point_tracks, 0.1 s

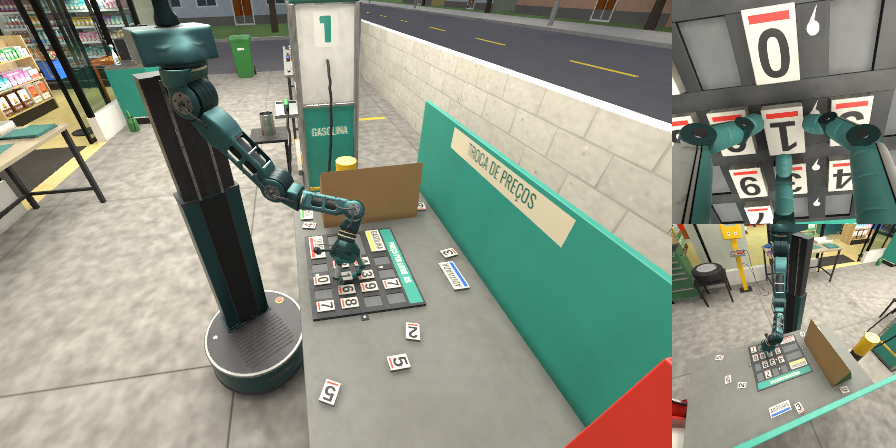R 33 179 1086, 3 80 60, 48 -54 69, 44, tips 0 -31 152, 26 15 152, -26 15 152. Base. Camera 819, -2 -80 -60
0: (344.0, 248.5, 1.014)
1: (340.1, 280.4, 1.064)
2: (348.5, 268.3, 1.109)
3: (0.000, -0.031, 0.152)
4: (0.026, 0.015, 0.152)
5: (-0.026, 0.015, 0.152)
base: (0.000, 0.000, 0.000)

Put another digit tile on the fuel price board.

0: (344.1, 248.9, 1.015)
1: (340.3, 280.5, 1.066)
2: (348.4, 268.8, 1.109)
4: (0.026, 0.014, 0.152)
5: (-0.026, 0.014, 0.152)
